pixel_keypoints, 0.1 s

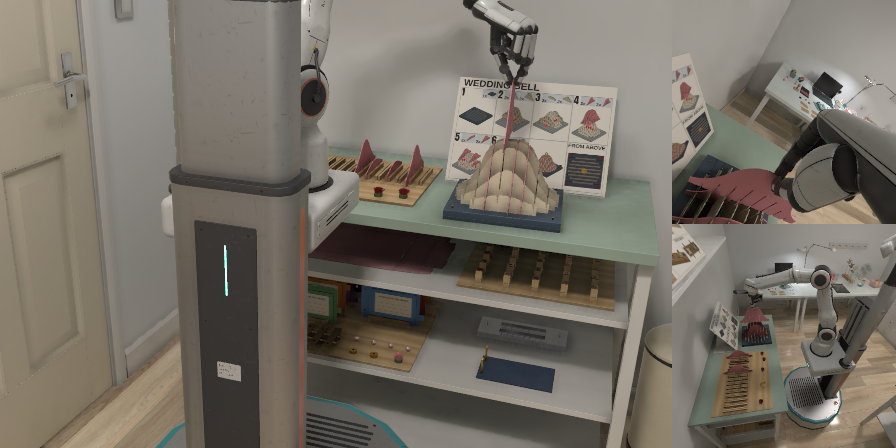R 417 -343 1768, 7 94 32, 91 7 -41, 0, tips 21 58 176, 23 76 178, 9 64 89, -14 61 80, -31 59 72. Base. Camera 1372, 2 -94 -35

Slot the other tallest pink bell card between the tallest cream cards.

R674212503669290504680290502t502511497i502489496m500499500r500500500l501500501 B500500500
